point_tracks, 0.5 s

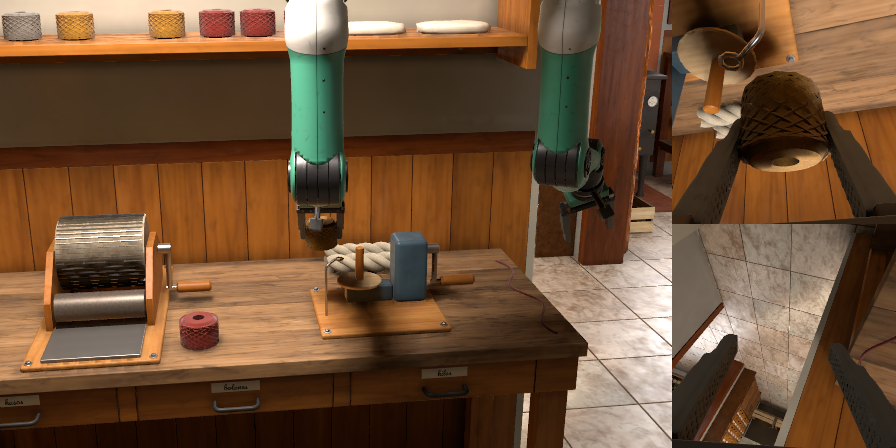R 535 12 1820, 25 60 76, -95 32 6, 80. L -30 18 1753, 0 55 84, -100 1 -1, 62. Base. Camera 735, 0 -95 -31
0: (585.2, 193.6, 1.729)
1: (609.7, 221.3, 1.817)
2: (564.3, 236.2, 1.824)
10: (319.4, 198.1, 1.653)
11: (300.3, 232.0, 1.753)
12: (340.3, 231.6, 1.754)
base: (0.000, 0.000, 0.000)

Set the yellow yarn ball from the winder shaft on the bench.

0: (585.1, 193.5, 1.729)
1: (609.7, 221.2, 1.817)
2: (564.3, 236.2, 1.824)
10: (279.1, 253.5, 1.631)
11: (261.3, 285.4, 1.729)
12: (301.4, 284.8, 1.732)
